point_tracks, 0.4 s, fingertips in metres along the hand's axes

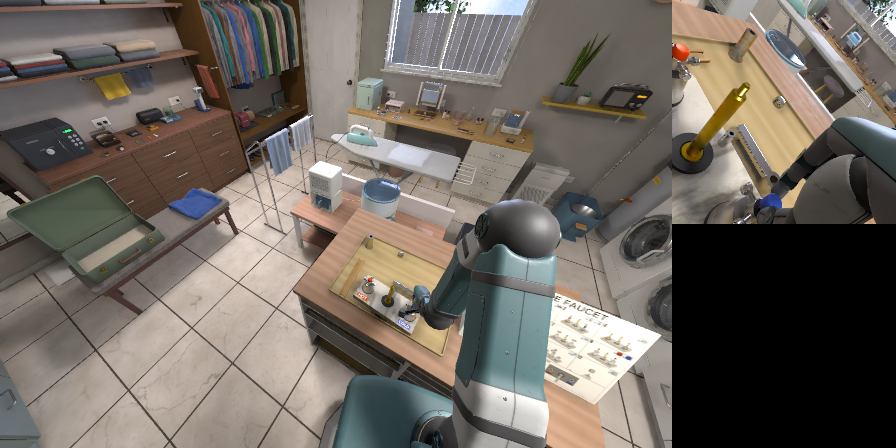R 294 303 837, 2 68 73, 24 -72 65, 4, tips 16 33 124, 16 60 126, 6 45 62. Base. Camera 941, 0 -70 -71
0: (422.1, 289.3, 0.749)
1: (413.6, 307.2, 0.830)
2: (413.7, 301.1, 0.845)
3 thumb: (0.016, 0.033, 0.124)
4 index: (0.016, 0.060, 0.126)
5 middle: (0.006, 0.045, 0.062)
base: (0.000, 0.000, 0.000)

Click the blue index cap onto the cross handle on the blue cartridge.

0: (422.4, 289.3, 0.756)
1: (414.0, 306.5, 0.838)
2: (414.1, 301.5, 0.851)
3 thumb: (0.016, 0.043, 0.121)
4 index: (0.018, 0.049, 0.122)
